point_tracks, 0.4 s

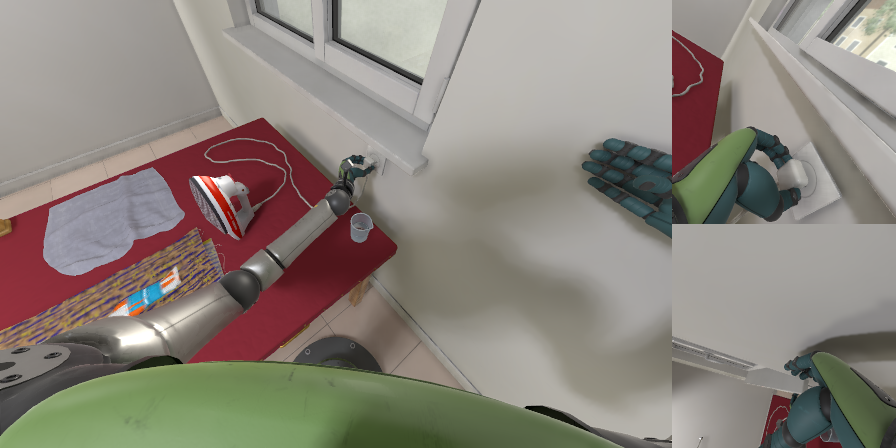R 347 -71 266, -84 -48 25, 50 -53 69, 96, tips 15 -12 123, 21 106 124, 4 106 125, -13 107 122, -28 104 102. L 103 -200 760, 81 -32 49, 57 65 -51, 29, tips 17 -23 124, 25 -67 125, 8 -68 125, -10 -43 56, -22 -42 51. Camera 1438, 0 -54 -84
0: (758.6, 209.6, 0.237)
1: (649.1, 182.9, 0.227)
2: (609.8, 148.3, 0.306)
3: (0.015, -0.012, 0.123)
4: (0.021, 0.106, 0.124)
5: (0.004, 0.106, 0.125)
6: (-0.013, 0.107, 0.122)
7: (-0.028, 0.104, 0.102)
10: (336.9, 171.3, 0.701)
11: (370.1, 167.7, 0.747)
12: (360.9, 160.2, 0.772)
13: (0.017, -0.023, 0.124)
14: (0.025, -0.067, 0.125)
15: (0.008, -0.068, 0.125)
16: (-0.010, -0.043, 0.056)
17: (-0.022, -0.042, 0.051)

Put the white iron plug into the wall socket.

0: (758.2, 209.4, 0.237)
1: (649.0, 182.7, 0.227)
2: (609.7, 148.3, 0.307)
10: (341.5, 169.0, 0.707)
11: (372.7, 164.4, 0.756)
12: (366.2, 159.3, 0.774)
13: (0.024, -0.069, 0.103)
14: (0.021, -0.045, 0.116)
15: (0.005, -0.045, 0.114)
16: (-0.010, -0.042, 0.056)
17: (-0.021, -0.041, 0.052)
